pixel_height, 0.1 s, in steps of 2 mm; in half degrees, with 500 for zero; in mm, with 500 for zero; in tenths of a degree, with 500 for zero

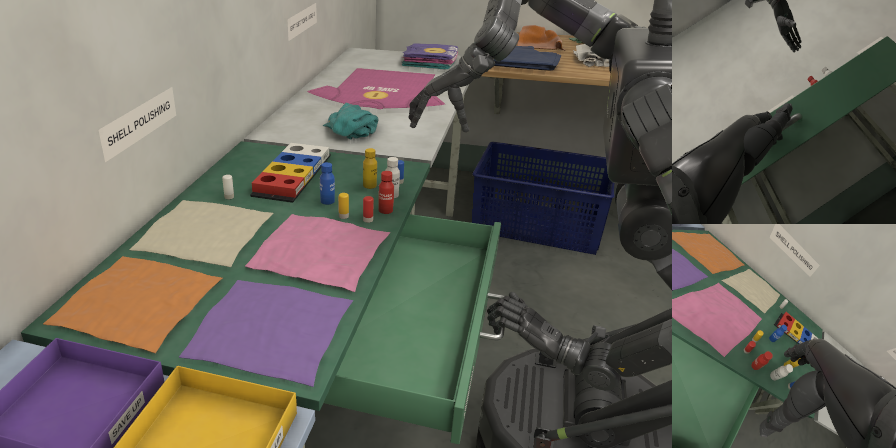R 228 534 1379, 0 100 0, -95 0 30, 96, tips 15 -12 123, 21 106 124, 4 106 125, -13 107 122, -28 104 102. L 336 889 1087, -73 51 45, 44 86 -27, 0, tips 64 -96 79, 22 -80 105, 4 -84 111, -13 -79 105, -32 -69 91. Base. Camera 1553, -1 50 87, 100 1 0

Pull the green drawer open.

R439123509500500500500 L503329332500498502500t500500500i501500499m500499501l501504498 B500500500
